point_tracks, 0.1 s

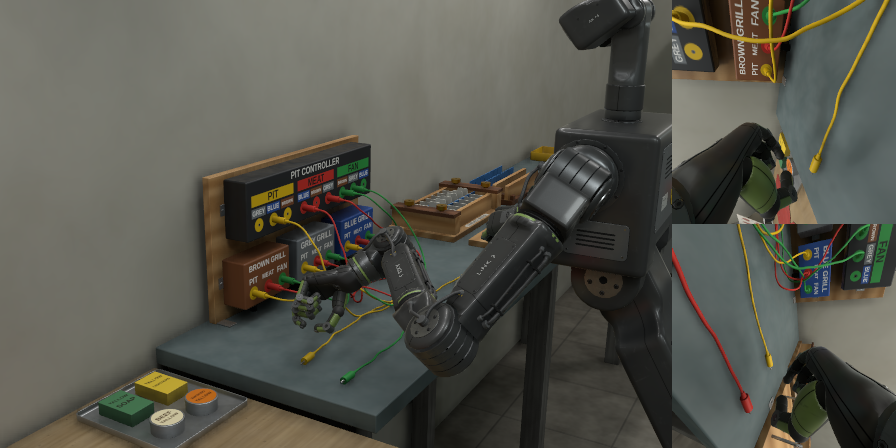R 416 51 1939, 26 51 82, -93 -11 36, 9, tips 17 30 107, 18 64 108, 6 44 74, -10 40 65, -22 39 60. L -53 197 1451, -40 84 -36, 83 18 -52, 8, tips 18 -30 106, 18 -64 108, 7 -43 74, -10 -40 66, -21 -39 60. Base. Camera 653, 0 -96 -28
0: (500.1, 218.8, 1.841)
1: (510.1, 244.4, 1.934)
2: (498.4, 243.0, 1.945)
3: (0.017, 0.030, 0.107)
4: (0.018, 0.064, 0.108)
5: (0.006, 0.044, 0.074)
6: (-0.010, 0.040, 0.065)
7: (-0.022, 0.039, 0.060)
10: (332.7, 273.8, 1.495)
11: (312.6, 331.9, 1.444)
12: (300.1, 328.2, 1.459)
13: (0.018, -0.030, 0.106)
14: (0.018, -0.064, 0.108)
15: (0.007, -0.043, 0.074)
16: (-0.010, -0.040, 0.066)
17: (-0.021, -0.039, 0.060)
base: (0.000, 0.000, 0.000)

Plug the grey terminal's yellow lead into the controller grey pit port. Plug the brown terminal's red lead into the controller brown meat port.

0: (503.6, 227.4, 1.845)
1: (517.7, 253.4, 1.933)
2: (506.0, 251.7, 1.946)
3: (0.018, 0.030, 0.107)
4: (0.018, 0.063, 0.108)
5: (0.006, 0.043, 0.074)
7: (-0.021, 0.039, 0.059)
10: (327.6, 283.4, 1.502)
11: (312.9, 342.5, 1.447)
12: (299.5, 339.4, 1.459)
13: (0.017, -0.030, 0.107)
14: (0.017, -0.064, 0.108)
16: (-0.010, -0.041, 0.066)
